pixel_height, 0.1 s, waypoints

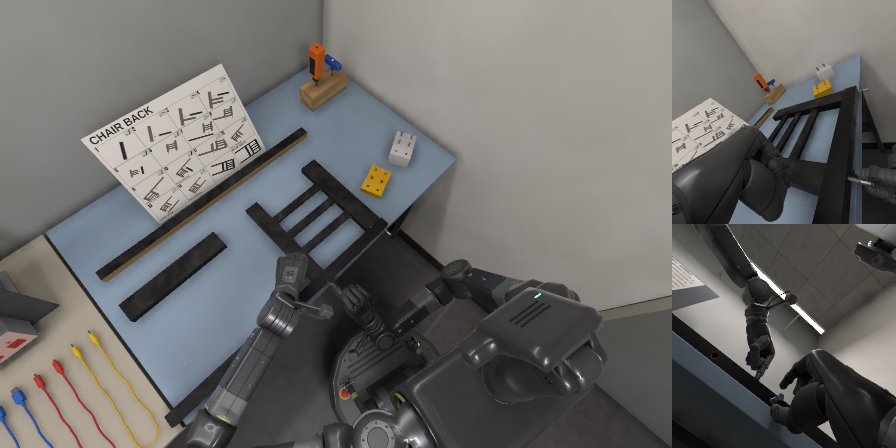R 59 917 225, -71 -4 71, -2 -100 -8, 13, tips 15 27 125, 15 66 126, 6 44 72, -10 40 66, -21 38 58. L -33 863 269, 12 94 32, -6 33 -94, 0, tips 21 -44 80, 18 -47 124, 6 -43 75, -10 -40 66, -23 -39 60. Base. Camera 930, 6 90 43, 100 -7 0

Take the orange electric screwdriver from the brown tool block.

R334287013500500500499t500499500i500500500m500500501r500500500l500500500 L303266067499501500500t500499500i500500500m500500500r500500500l500500500 B500500500
